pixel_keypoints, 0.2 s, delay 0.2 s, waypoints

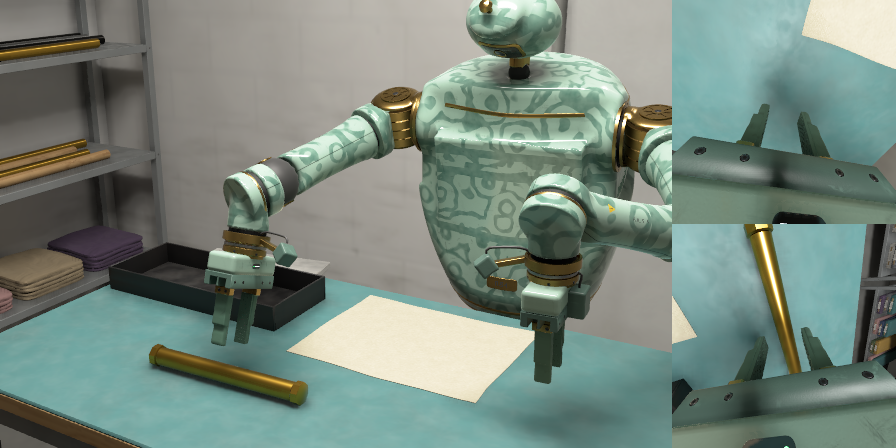R -153 163 1238, -16 99 0, -46 -7 -88, 47. L 275 183 1100, 4 95 31, 48 -28 83, 40. Camera 604, -2 -95 -31

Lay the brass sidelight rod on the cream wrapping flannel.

R402588498402707495377711500 L713581499715695499702724500
